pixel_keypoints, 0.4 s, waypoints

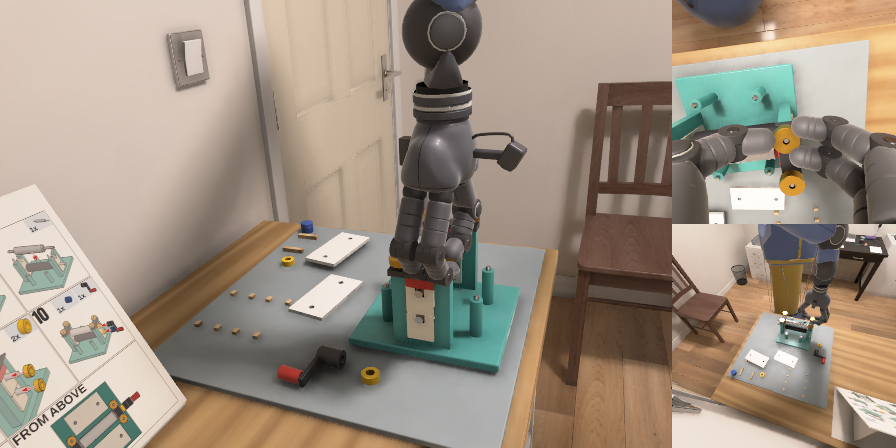R 125 52 634, 8 92 38, -57 36 -74, 13, tips 0 -20 158, 15 16 159, -15 16 159. Camera 429, -8 -92 -38

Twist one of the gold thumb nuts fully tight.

R605418499611561491601570509t500516491i500487494m500486493
